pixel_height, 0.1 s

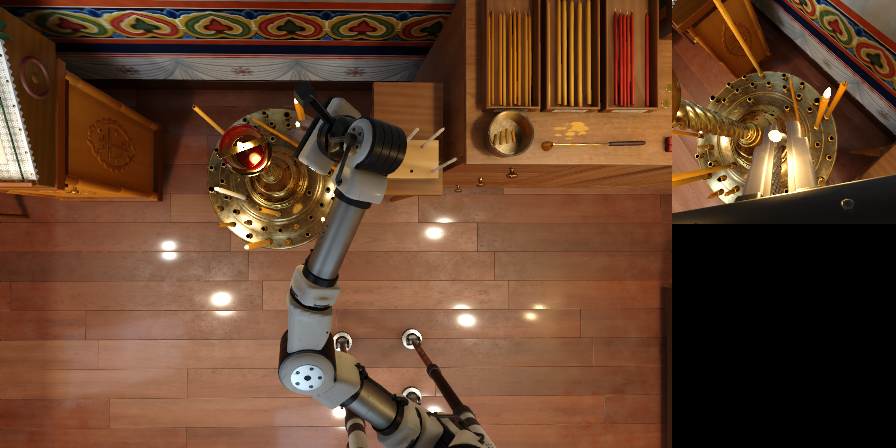R -51 694 170, -50 82 29, 51 0 86, 7. Base. Camera 1173, 2 100 1, 100 -2 0

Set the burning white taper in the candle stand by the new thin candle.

R299129478500500500493 B500500500
